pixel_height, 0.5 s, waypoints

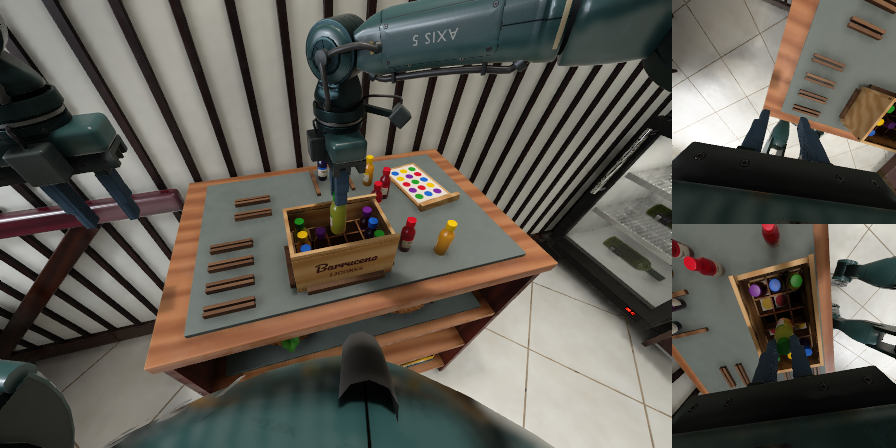R 5 273 348, 0 100 0, 26 0 -97, 18. L -307 233 253, 0 100 0, 94 0 34, 40. Base. Head 5 45. Camera 466, 0 71 71, 100 0 0

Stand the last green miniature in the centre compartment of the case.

R338220127500500500482 B500500500 E499500
